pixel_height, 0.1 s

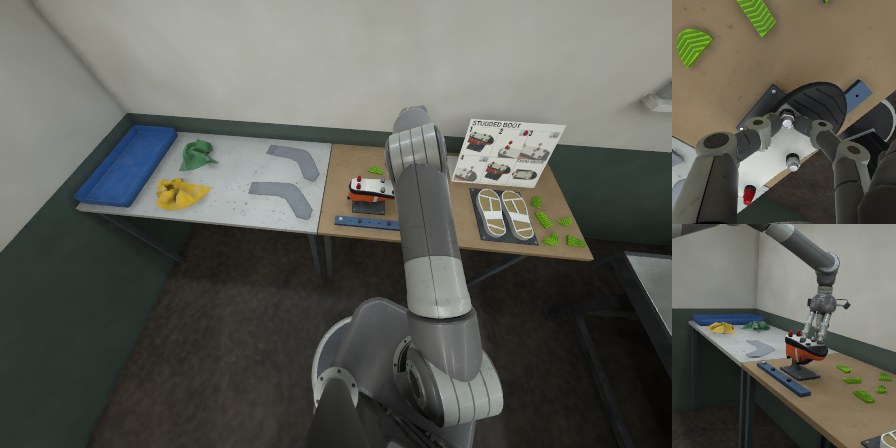R 253 757 665, 0 100 0, 53 0 -85, 12, tips 0 -15 176, 30 126 155, 0 21 178, -30 126 155. Camera 934, 0 87 50, 100 0 0

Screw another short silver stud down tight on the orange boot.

R394177177500501500488t500521491m500479492
